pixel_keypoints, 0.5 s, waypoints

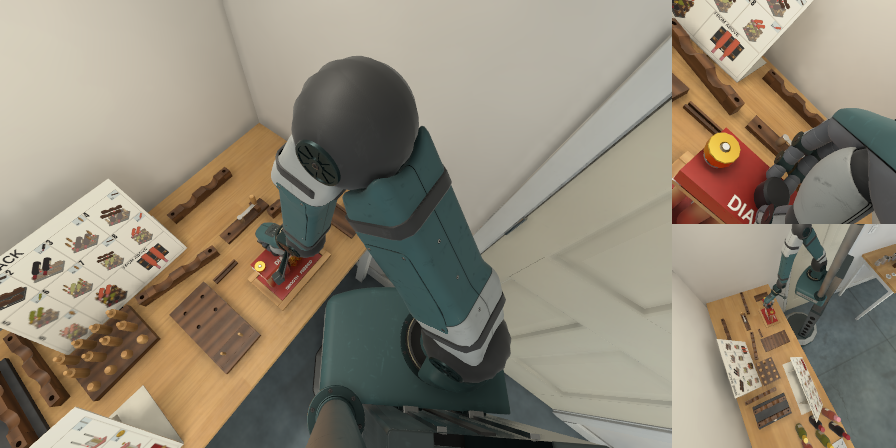R -156 66 784, 0 45 89, -79 -55 27, 19, tips 14 29 124, 24 64 125, 6 63 125. Base. Head 4 64. Camera 929, 0 -44 -90

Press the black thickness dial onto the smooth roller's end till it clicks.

R431512520444544520437536515t504534485i497481493m499483492 B500500500 E500500
